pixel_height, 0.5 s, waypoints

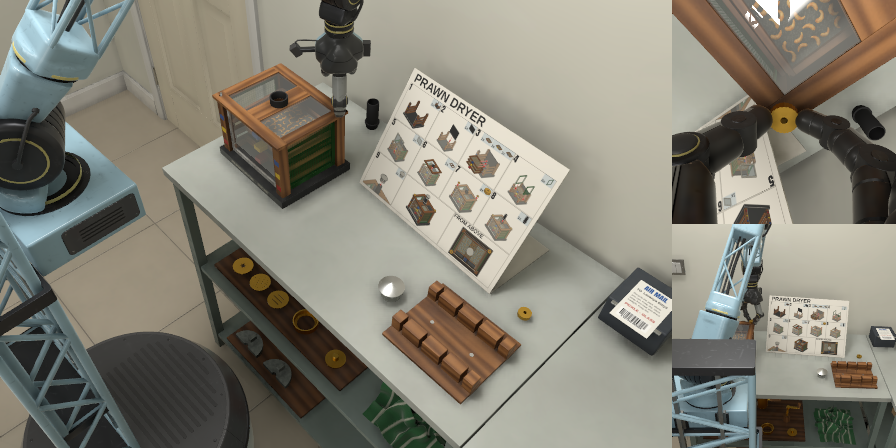R 6 863 1153, 0 100 0, -1 0 100, 20, tips 0 -22 175, 30 114 166, 0 20 177, -30 117 163. Camera 1066, 0 74 67, 100 0 0

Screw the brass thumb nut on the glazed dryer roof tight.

R339101204500608500485t500504499i500495504m500494498r500493504
